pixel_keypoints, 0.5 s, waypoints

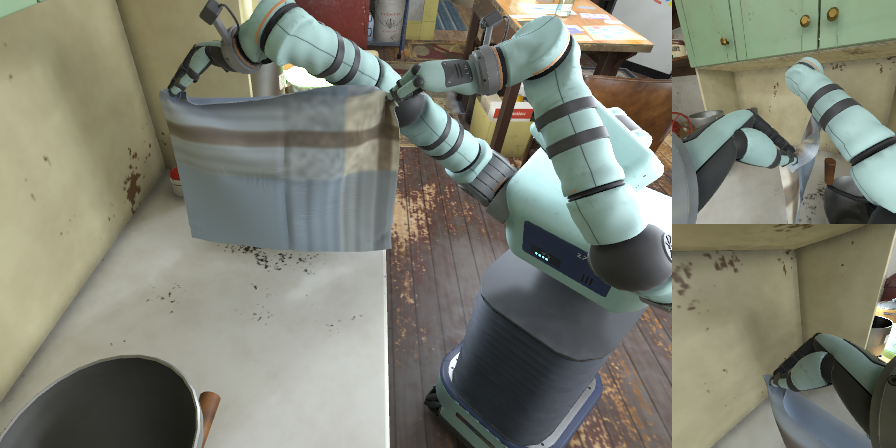R -248 -211 647, -74 65 16, -38 -60 70, 0, tips 13 34 106, 14 45 106, 5 38 54. L 88 -191 626, -63 18 76, 74 -16 65, 0, tips 11 -33 106, 14 -44 106, 5 -38 54. Camera 625, 1 -76 -65

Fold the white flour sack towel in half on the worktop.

R394213502340300501339293501t501512495i502488495m500500500 L625252500562310502552308498t503486496i502512496m500501500
